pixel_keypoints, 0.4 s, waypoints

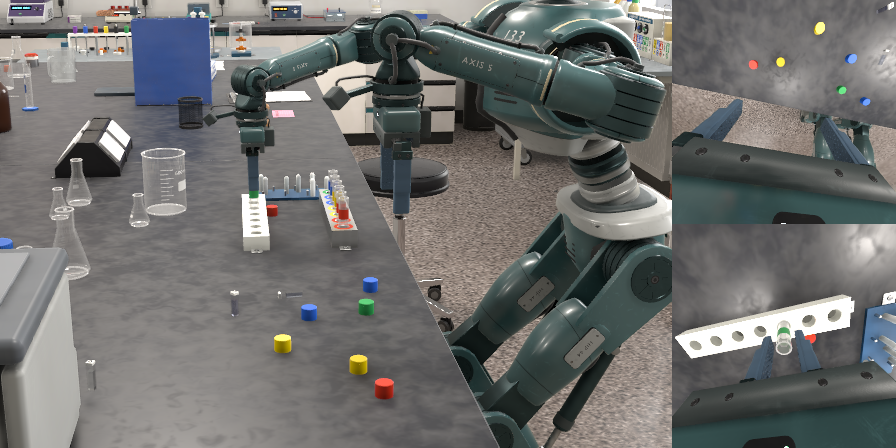R -169 -86 2092, 1 96 29, -10 -29 95, 31. L 79 -43 1374, 0 95 30, -9 -30 95, 110. Base. Camera 613, 0 -96 -29

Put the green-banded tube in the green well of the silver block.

R415352500417440505417434496 L559320500 B500500500
